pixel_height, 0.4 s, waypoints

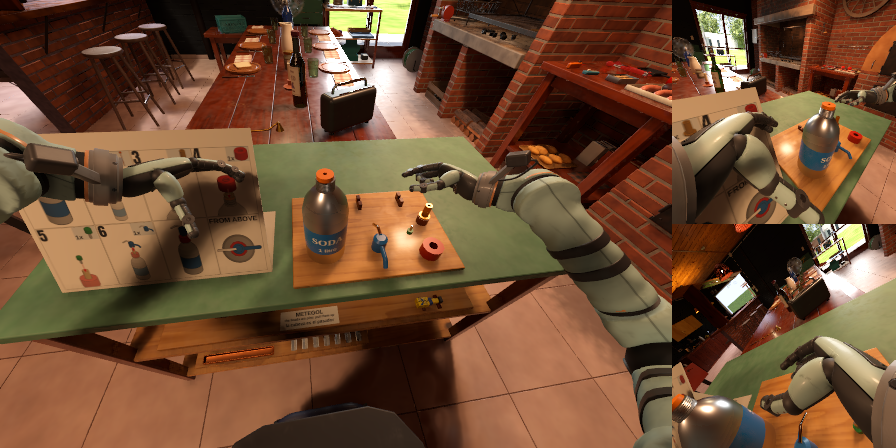R 161 279 357, -98 22 -5, 0 19 98, 28, tips 13 11 104, 13 67 105, 5 36 62. L -164 245 246, 73 66 -16, -21 0 -98, 81, tips 13 24 95, 17 -102 96, 4 -104 97. Base. Camera 466, 3 76 65, 100 -4 0

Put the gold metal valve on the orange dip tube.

R443194145498534460501t500500500i500500500m500500500 L222202221t500500500m500500500
